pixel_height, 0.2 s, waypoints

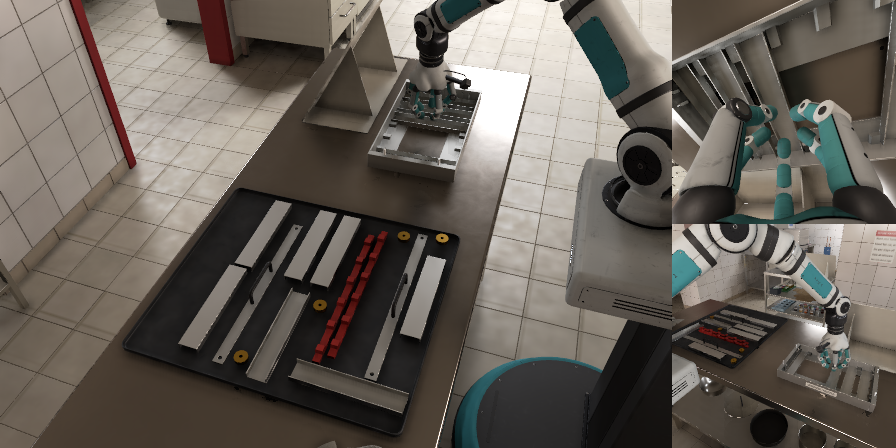R 212 867 1333, 5 99 11, -100 5 3, 36, tips 0 -26 147, 24 -8 147, 15 21 147, -15 21 147, -24 -8 146. Base. Camera 933, -3 69 72, 100 4 0

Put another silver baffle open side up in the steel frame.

R427104086499500499514t500494500i507498500m504505500r495506500l493497500 B500500500
